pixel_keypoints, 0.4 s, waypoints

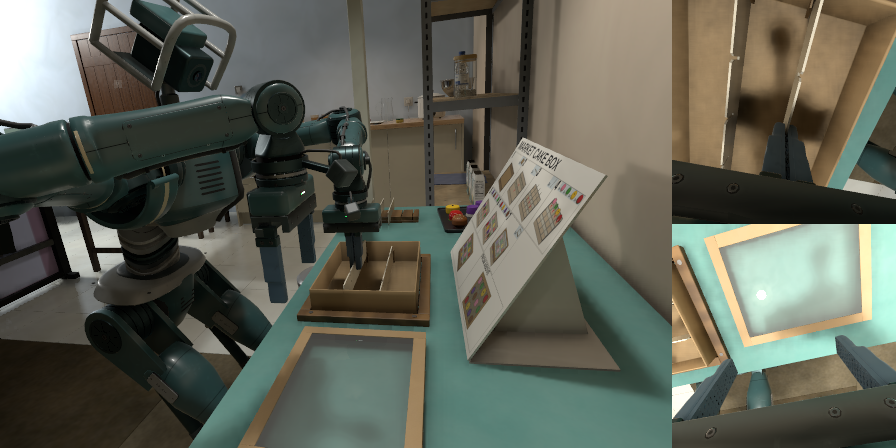R -55 63 530, 9 95 29, -23 31 -92, 110. L 41 80 824, 9 95 29, -97 2 24, 1. Base. Camera 373, -9 -95 -29

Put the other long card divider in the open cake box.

R446437500 L514486507516568506523568507 B500500500
